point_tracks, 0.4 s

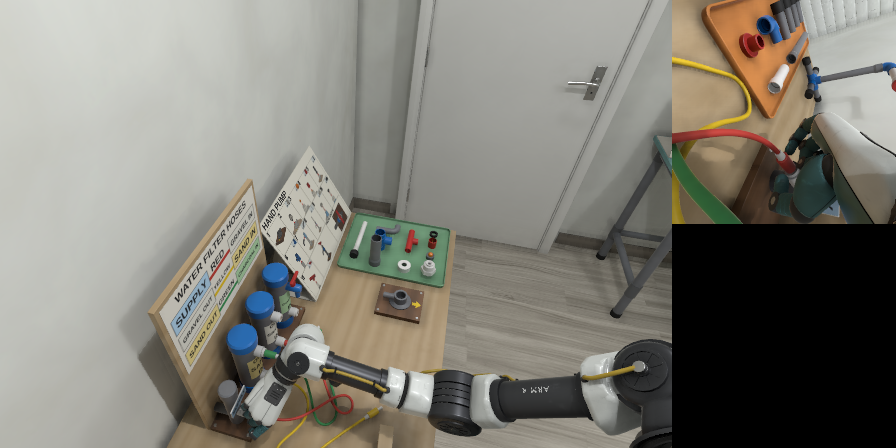R -179 432 941, -50 53 69, -30 64 -71, 14, tips 15 27 106, 17 67 108, 7 44 65, -10 42 58, -22 41 53. Base. Camera 1001, -1 -74 -67
0: (277.2, 402.1, 0.858)
1: (259.0, 407.5, 0.953)
2: (252.5, 422.2, 0.929)
3: (0.015, 0.027, 0.106)
4: (0.017, 0.067, 0.108)
5: (0.007, 0.044, 0.065)
6: (-0.010, 0.042, 0.058)
7: (-0.022, 0.041, 0.053)
base: (0.000, 0.000, 0.000)

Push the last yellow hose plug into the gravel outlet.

0: (281.7, 399.8, 0.844)
1: (263.1, 405.2, 0.940)
2: (256.3, 420.3, 0.915)
3: (0.016, 0.026, 0.106)
4: (0.017, 0.068, 0.107)
5: (0.006, 0.044, 0.073)
6: (-0.010, 0.040, 0.063)
7: (-0.021, 0.039, 0.059)
